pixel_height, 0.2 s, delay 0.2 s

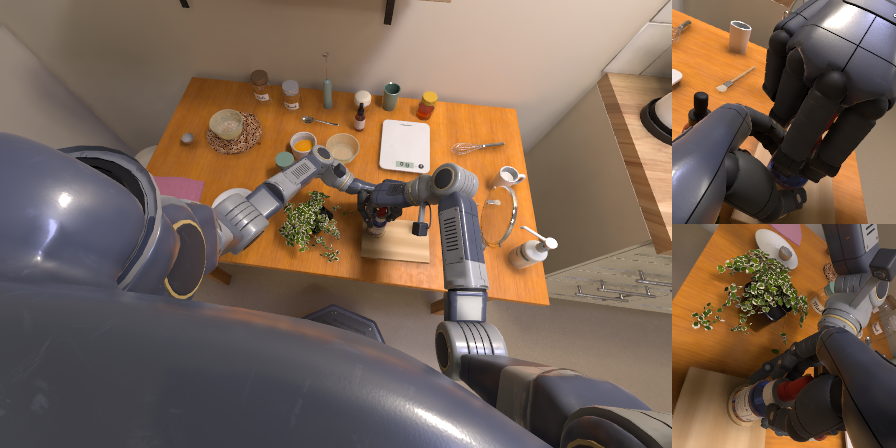R 121 662 321, 0 100 0, -91 0 41, 24, tips 15 26 124, 24 64 125, 6 67 125, -10 40 60, -21 40 54. L 123 705 326, 31 56 -77, -93 0 -38, 37, tips 15 -18 124, 24 -69 125, 6 -71 124, -10 -43 56, -22 -42 51. Base. Head 22 66. Camera 783, 0 91 41, 100 0 0

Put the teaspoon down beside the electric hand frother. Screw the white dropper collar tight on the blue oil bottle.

R380214120500585500485t502524493i498489496m500486495r500501497l500501497 L378219078500500500485t503463489i498518494m499519492r500501500l500500500 B500500500 E500500
